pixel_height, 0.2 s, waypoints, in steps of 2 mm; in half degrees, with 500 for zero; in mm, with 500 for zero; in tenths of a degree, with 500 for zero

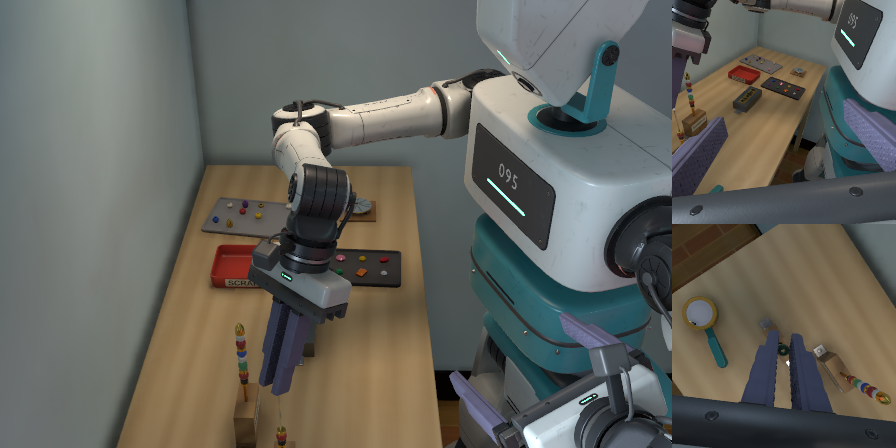R -82 734 745, -23 94 -24, -72 0 69, 13. L 193 600 644, -27 32 91, 89 -29 36, 128. Base. Camera 1780, 0 55 83, 100 1 0

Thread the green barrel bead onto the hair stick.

R275381520500500500496 L516355590 B500500500
